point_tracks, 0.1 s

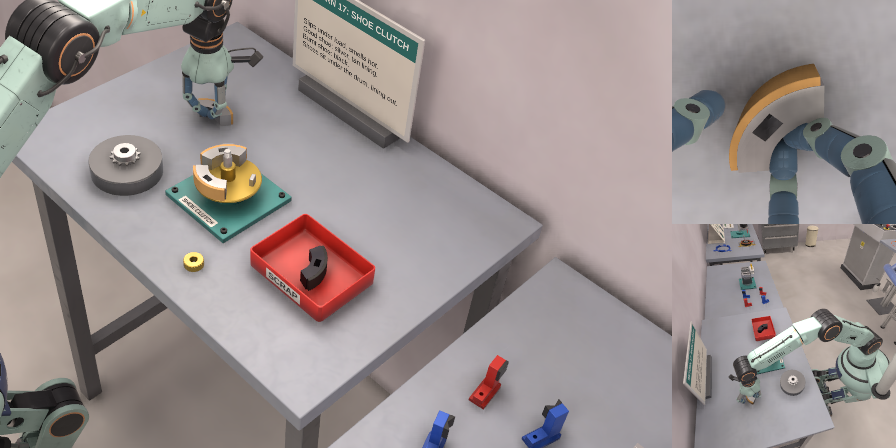R -245 -221 1786, -7 70 72, -36 65 -67, 28, tips 0 -49 147, 7 4 147, -7 4 147. Base. Camera 1155, 6 -70 -71
0: (206.3, 57.4, 1.700)
1: (213.8, 101.6, 1.801)
2: (202.6, 115.6, 1.770)
3: (0.000, -0.049, 0.147)
4: (0.007, 0.004, 0.147)
5: (-0.007, 0.004, 0.147)
base: (0.000, 0.000, 0.000)

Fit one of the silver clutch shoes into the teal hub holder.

0: (206.2, 57.2, 1.699)
1: (213.5, 101.8, 1.800)
2: (202.9, 115.1, 1.770)
3: (0.000, -0.046, 0.147)
4: (0.005, 0.003, 0.147)
5: (-0.005, 0.003, 0.147)
